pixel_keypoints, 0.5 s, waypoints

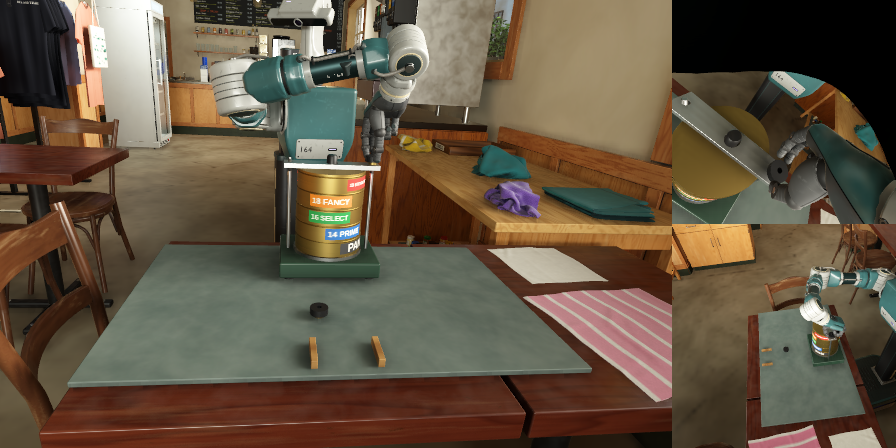R 79 -148 897, -5 94 33, -19 -33 92, 33, tips 15 23 125, 24 72 126, 7 70 126, -10 40 66, -21 39 59. Base. Camera 412, 6 -94 -33

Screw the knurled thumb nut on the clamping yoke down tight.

R541305501539397504533391495t499503500i500490500m500494500r500500500l500500499 B500500500
